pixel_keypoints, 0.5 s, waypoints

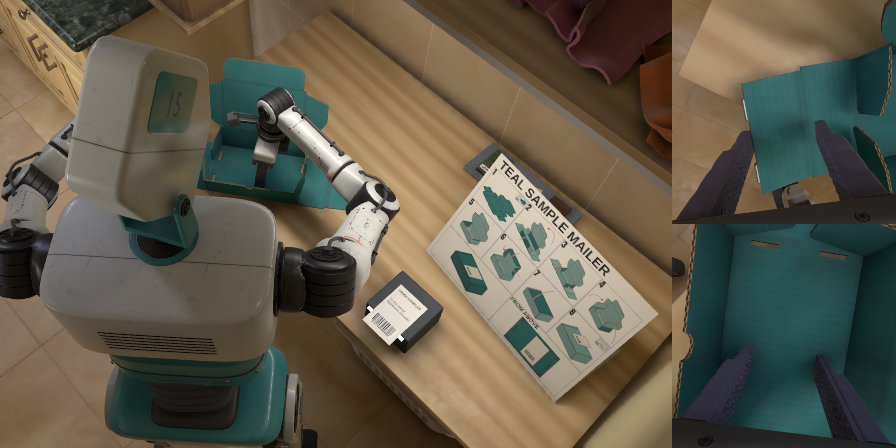R -173 -126 1690, -19 46 87, 17 -86 49, 63. L -388 -172 1684, 16 50 85, 97 6 -21, 65. Base. Camera 1430, 2 -49 -87

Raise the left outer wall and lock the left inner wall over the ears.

R432381504423446503431400505 L311325465360364453335372466 B500500500
